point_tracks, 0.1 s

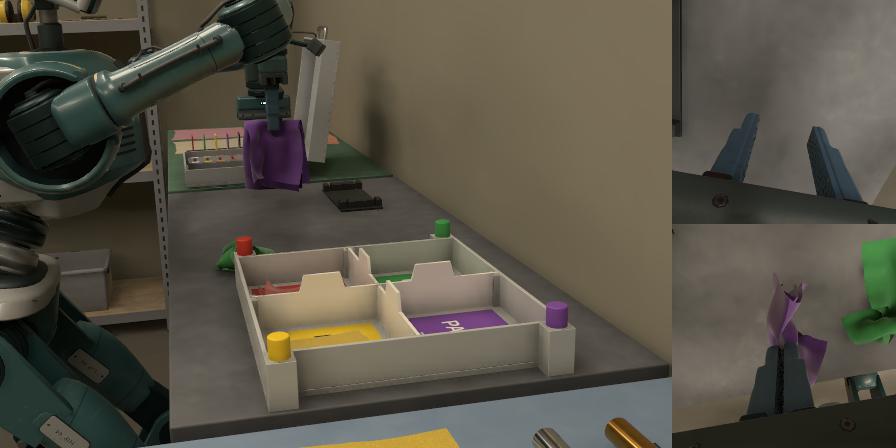R -113 -182 1449, 3 96 27, 20 26 -95, 3. L -152 -156 1732, 3 97 25, -98 7 -18, 44. Base. Camera 401, -4 -97 -25
0: (268.8, 54.4, 1.417)
1: (271.3, 121.4, 1.459)
2: (272.8, 123.1, 1.438)
10: (261.9, 94.6, 1.702)
11: (249.8, 151.6, 1.726)
12: (279.4, 149.9, 1.737)
base: (0.000, 0.000, 0.000)

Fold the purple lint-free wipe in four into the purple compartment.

0: (268.7, 54.5, 1.417)
1: (271.2, 121.4, 1.460)
2: (272.8, 123.2, 1.437)
10: (261.9, 94.6, 1.701)
11: (249.8, 151.6, 1.726)
12: (279.4, 149.9, 1.737)
